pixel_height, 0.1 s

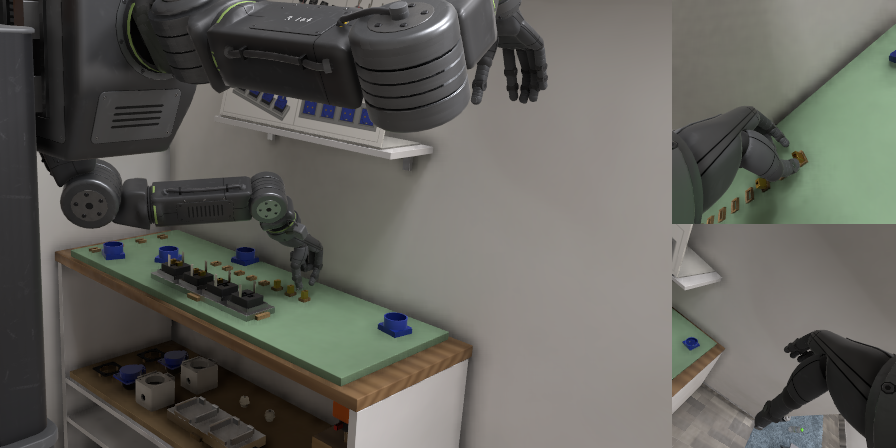R 214 95 1028, 0 100 0, 68 0 73, 81, tips 13 -10 103, 18 89 104, 3 90 105, -11 90 102, -24 88 86. L -28 498 1409, 0 100 0, -66 0 -75, 10, tips 13 -23 104, 13 -56 105, 5 -37 62, -8 -34 56, -17 -33 50. Base. Camera 550, 2 26 97, 100 -6 0

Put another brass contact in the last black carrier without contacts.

R497094455 L304287040501500500497t500497500i500503500m500500500l500500500 B500500500
